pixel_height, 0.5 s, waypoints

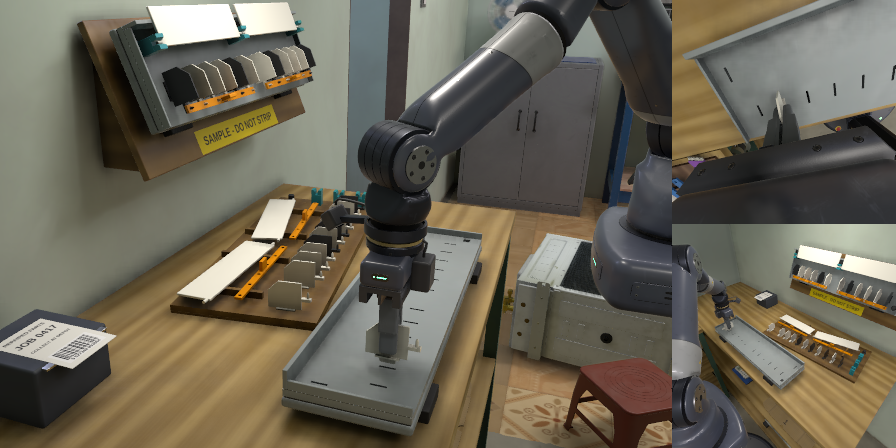R 70 389 665, 0 100 0, 34 0 94, 1. Base. Camera 467, 1 34 94, 100 -2 0

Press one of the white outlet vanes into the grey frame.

R388350065500500500499 B500500500
